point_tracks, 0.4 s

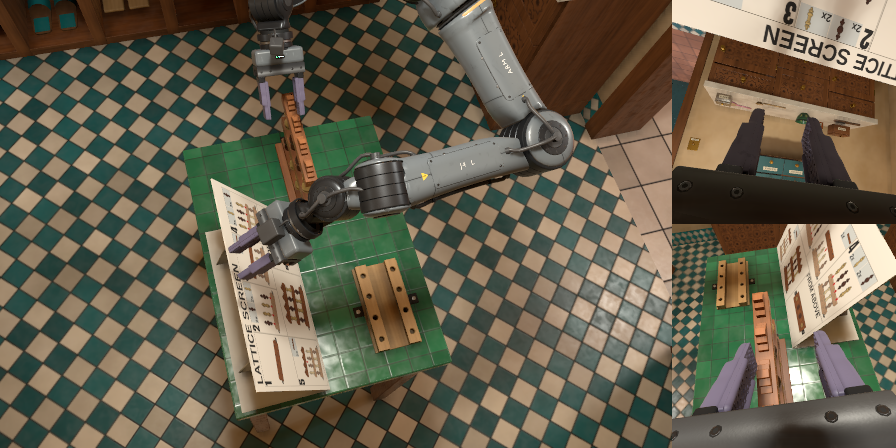R -105 -229 1237, 9 94 34, -95 18 -24, 58. L -157 62 1040, -76 49 43, 38 87 -32, 39. Base. Camera 2156, 8 -38 -92
0: (275.6, 48.4, 1.197)
1: (301.6, 107.2, 1.247)
2: (263.9, 112.4, 1.228)
10: (293.8, 225.1, 0.989)
11: (248.3, 275.3, 1.031)
12: (236.7, 244.4, 1.050)
base: (0.000, 0.000, 0.000)

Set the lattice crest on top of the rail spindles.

0: (242.6, 53.5, 1.141)
1: (280.1, 113.5, 1.196)
2: (221.9, 121.6, 1.168)
10: (293.6, 225.2, 0.988)
11: (248.1, 275.4, 1.030)
12: (236.5, 244.5, 1.049)
